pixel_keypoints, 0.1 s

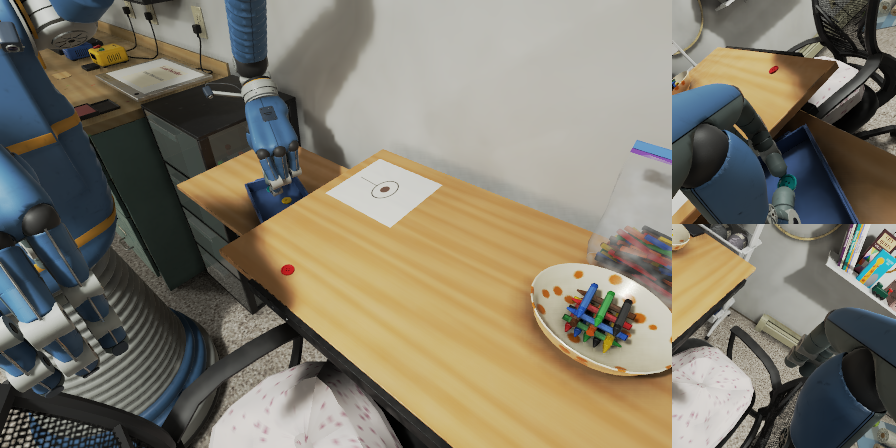R -298 78 409, 4 76 65, 72 43 -54, 154, tips 26 -17 196, 37 167 199, 7 168 200, -22 168 194. L -159 -93 949, 7 80 60, -39 -53 75, 5, tips 30 -52 176, 32 -96 179, 11 -70 109, -19 -67 97. Camera 1371, -4 -76 -65

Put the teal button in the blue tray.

R167476501 L432394517439454512440458519t501498499i500502499m500500500r500500500
